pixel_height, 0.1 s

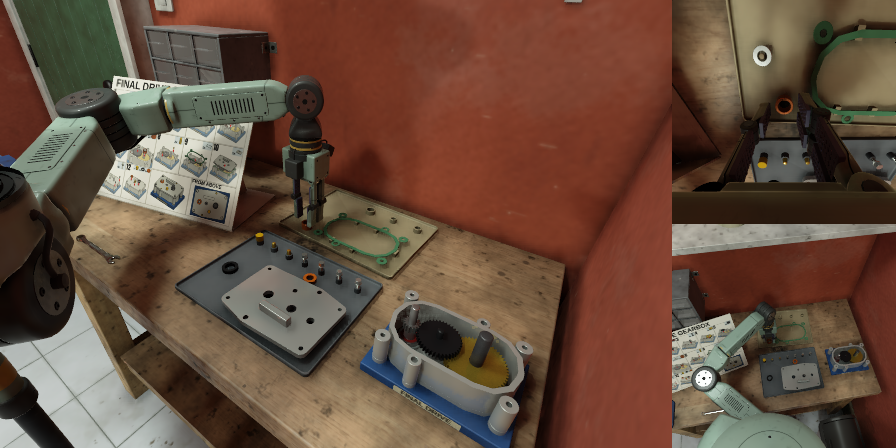R -51 388 650, 0 100 0, 82 0 -58, 34. Base. Camera 432, 2 54 84, 100 -4 0

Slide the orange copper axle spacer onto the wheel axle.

R306216033 B500500500
